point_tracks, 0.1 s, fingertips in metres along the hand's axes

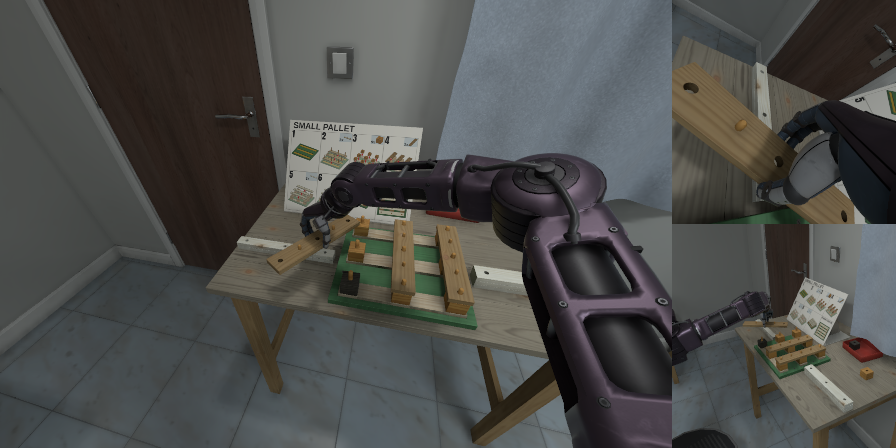R -46 33 603, 1 79 61, -71 -43 56, 45, tips 13 9 105, 20 67 105, 5 67 105, -8 35 47, -18 35 43. Base. Camera 489, 0 -79 -62
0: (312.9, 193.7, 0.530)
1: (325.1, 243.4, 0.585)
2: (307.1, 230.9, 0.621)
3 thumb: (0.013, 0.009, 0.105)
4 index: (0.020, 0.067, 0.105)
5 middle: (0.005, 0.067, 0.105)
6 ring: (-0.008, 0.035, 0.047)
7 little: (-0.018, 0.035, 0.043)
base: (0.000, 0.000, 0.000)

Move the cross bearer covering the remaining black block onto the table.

0: (300.5, 199.5, 0.531)
1: (310.2, 247.8, 0.589)
2: (299.9, 236.4, 0.621)
3 thumb: (0.014, 0.032, 0.101)
4 index: (0.019, 0.056, 0.104)
5 middle: (0.005, 0.055, 0.102)
6 ring: (-0.009, 0.036, 0.046)
